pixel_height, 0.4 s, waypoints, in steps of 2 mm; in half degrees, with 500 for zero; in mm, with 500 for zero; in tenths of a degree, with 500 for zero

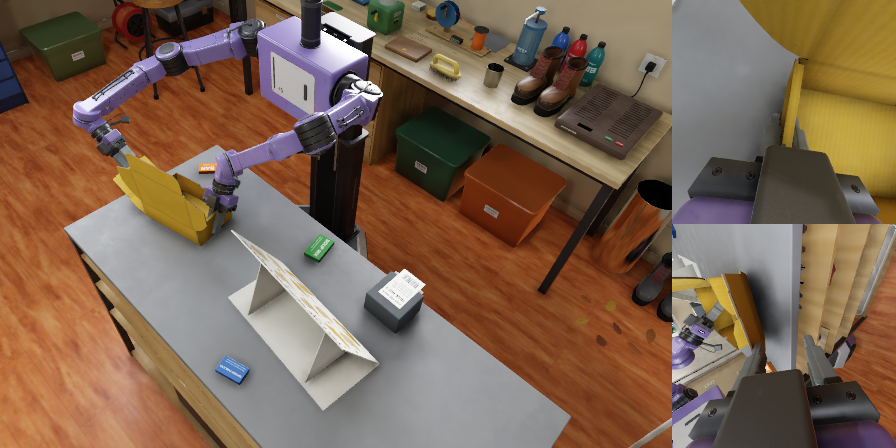R -609 1189 1271, 63 68 -38, -58 74 35, 55. L -311 1220 1043, -26 86 -45, -85 2 52, 14. Base. Camera 2065, 4 75 66, 100 -6 0

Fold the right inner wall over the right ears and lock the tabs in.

R141167449495500491511 L212229419498499500498 B500500500
